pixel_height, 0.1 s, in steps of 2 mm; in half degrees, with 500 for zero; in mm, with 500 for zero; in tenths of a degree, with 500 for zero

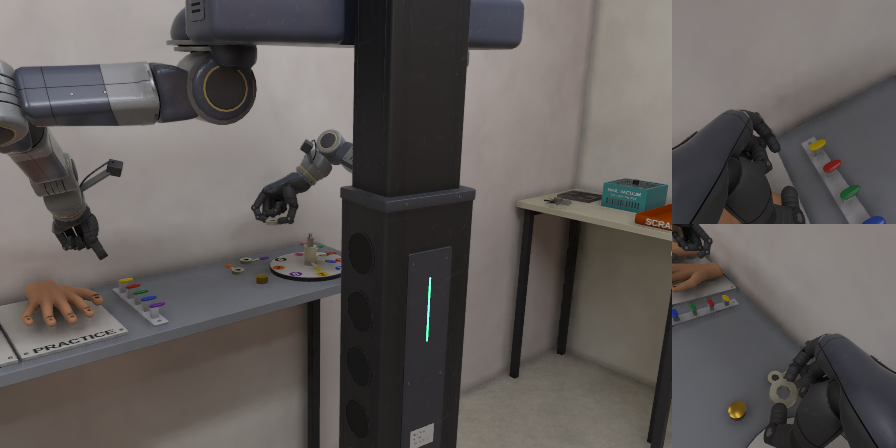R -146 370 1381, -15 88 -45, -95 -1 31, 14, tips 18 26 107, 17 66 108, 6 44 64, -10 42 57, -22 42 52. L -466 377 1162, 29 94 19, 54 0 -84, 25, tips 16 -19 106, 16 -75 108, 6 -43 74, -10 -40 66, -21 -40 59. Base. Camera 1213, 0 26 97, 100 -1 0

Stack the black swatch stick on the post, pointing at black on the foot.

R285222422500481499486t500503498i501495498m500500500r500500500l500500501 L100254418500500500501t500501500i500500500m500500500r500500500l500500500 B500500500
